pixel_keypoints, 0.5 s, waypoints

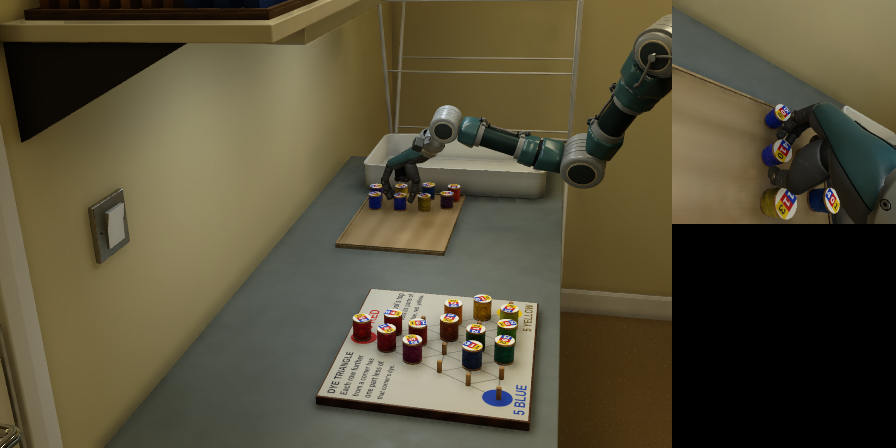R 160 -69 1973, 0 92 39, -83 -22 51, 38, tips 14 20 124, 24 74 125, 6 73 125, -10 40 66, -22 39 59. Base. Camera 708, -4 -93 -37

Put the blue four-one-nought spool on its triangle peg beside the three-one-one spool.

R565387500569458503557454496t500509500i500495500m500493499r500500499l500500499 B500500500
